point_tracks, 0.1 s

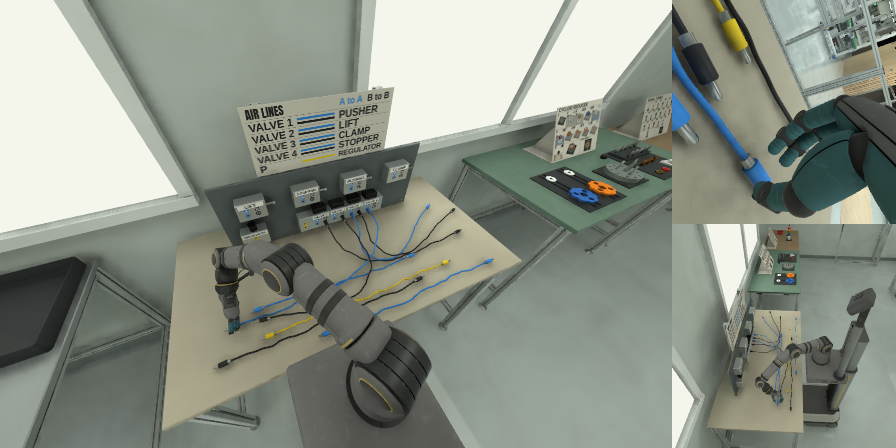R -327 315 709, -26 81 53, 41 59 -70, 24, tips 13 21 104, 20 58 105, 5 57 105. Base. Camera 759, 0 -69 -72
0: (232.4, 298.9, 0.645)
1: (231.3, 316.5, 0.725)
2: (232.5, 329.0, 0.694)
3: (0.013, 0.021, 0.104)
4: (0.020, 0.058, 0.105)
5: (0.005, 0.057, 0.105)
base: (0.000, 0.000, 0.000)

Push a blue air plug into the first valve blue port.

0: (234.1, 300.9, 0.657)
1: (232.8, 318.1, 0.736)
2: (234.2, 330.4, 0.705)
3: (0.013, 0.020, 0.104)
